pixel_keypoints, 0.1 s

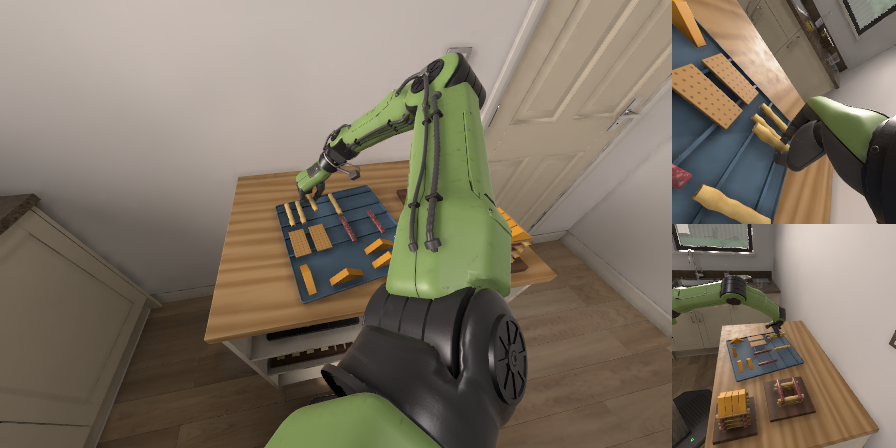R -83 -81 734, -10 48 87, -93 26 -25, 4, tips 15 32 124, 16 59 125, 6 44 67, -10 41 59. Base. Head -52 46. Camera 535, 0 -69 -72

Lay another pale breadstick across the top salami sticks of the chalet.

R473414471475452474471454477t501506498i501496499m500500500r500500500
